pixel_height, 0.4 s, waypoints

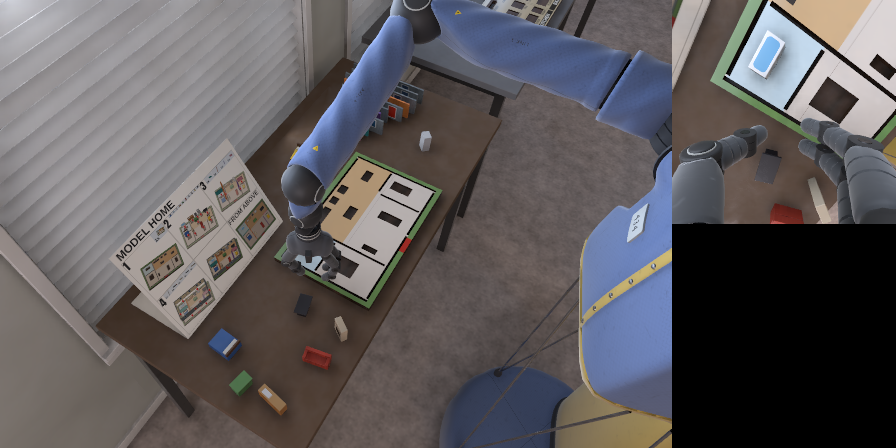R -51 1216 696, 3 100 1, 100 -3 -4, 42, tips 0 -33 177, 15 31 178, -15 31 178. Base. Camera 1285, 1 82 57, 100 -1 0

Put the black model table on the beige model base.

R302296068499525500505t500498500i500502500m500502500 B500500500
